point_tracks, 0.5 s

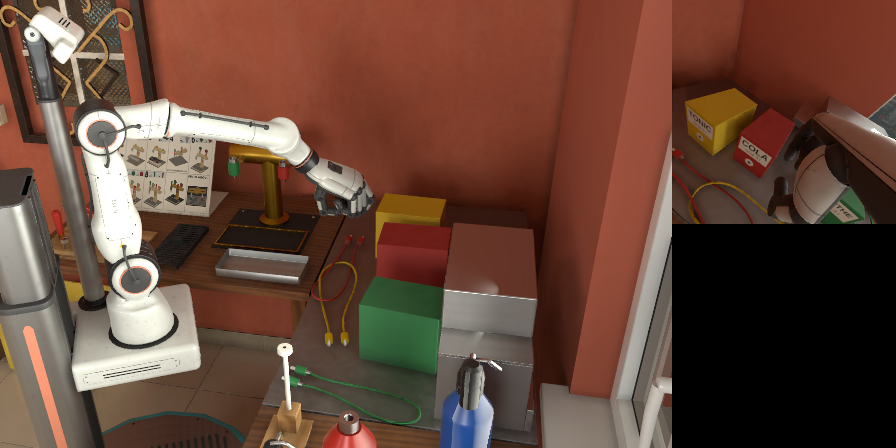R 26 -20 1772, 8 79 61, 99 -3 -10, 16, tips 24 40 155, 24 93 157, 9 61 105, -14 57 94, -31 56 85. Base. Camera 1072, -2 -88 -48
0: (341.6, 177.4, 1.699)
1: (338.2, 215.5, 1.774)
2: (352.0, 215.1, 1.770)
3: (0.024, 0.040, 0.155)
4: (0.024, 0.093, 0.157)
5: (0.009, 0.061, 0.105)
6: (-0.014, 0.057, 0.094)
7: (-0.031, 0.056, 0.085)
base: (0.000, 0.000, 0.000)

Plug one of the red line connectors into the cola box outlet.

0: (344.3, 184.8, 1.770)
1: (343.8, 217.8, 1.856)
2: (356.7, 218.0, 1.848)
5: (0.009, 0.062, 0.106)
6: (-0.014, 0.058, 0.094)
7: (-0.030, 0.056, 0.085)
